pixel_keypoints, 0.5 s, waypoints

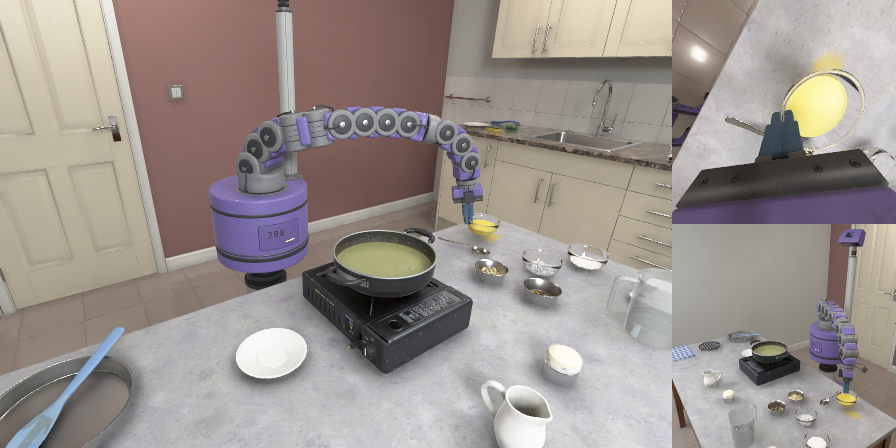R 467 -16 1317, 17 92 37, 97 -9 -21, 5. Base. Camera 583, 0 -92 -40

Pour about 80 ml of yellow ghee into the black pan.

R621409439621462439625461438 B500500500
